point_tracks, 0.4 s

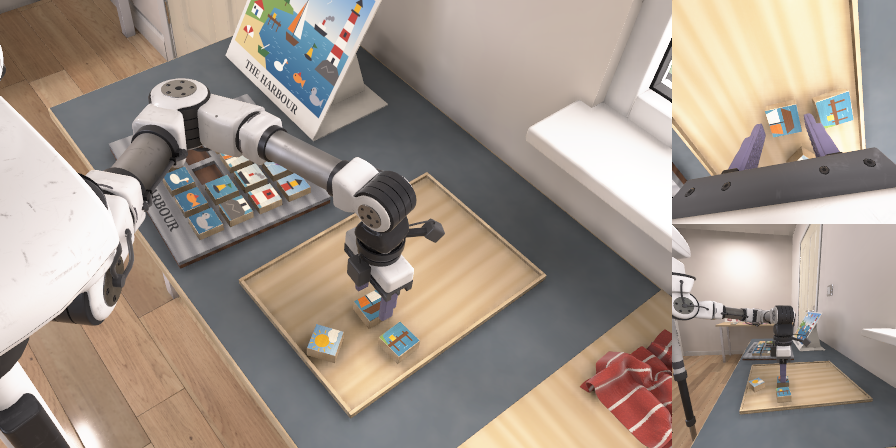R 59 115 1125, -3 65 76, 54 65 -53, 55. Base. Camera 982, 3 -64 -76
0: (378.5, 248.9, 1.033)
1: (359.5, 279.8, 1.145)
2: (386.7, 313.7, 1.105)
base: (0.000, 0.000, 0.000)

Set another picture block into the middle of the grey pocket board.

0: (377.7, 256.5, 1.048)
1: (359.1, 286.3, 1.159)
2: (386.0, 319.9, 1.119)
